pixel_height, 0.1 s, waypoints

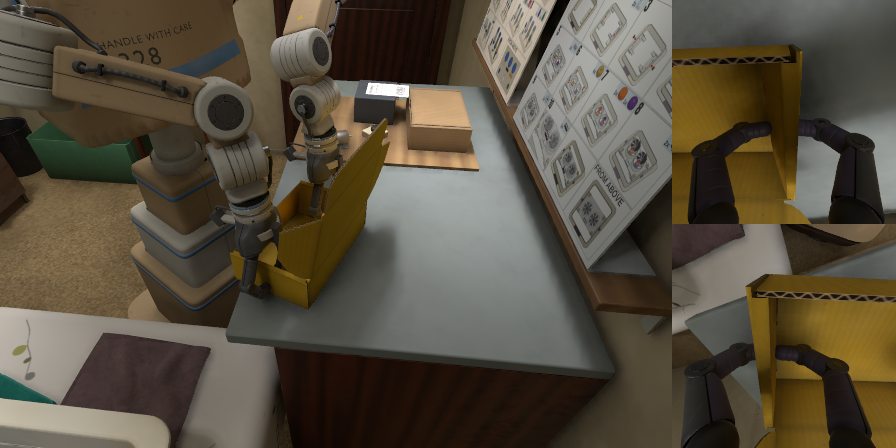R -100 522 433, 12 99 -6, 45 0 89, 4, tips 0 -24 130, 0 -3 127. L -6 520 610, 12 99 -8, 45 2 89, 20, tips 0 16 128, 0 -20 128. Base. Camera 535, 0 67 74, 100 -1 0

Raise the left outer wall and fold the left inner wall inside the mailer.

R275280011500500499496t500516492i500479478 L331213013494501503485t500487491i500520492
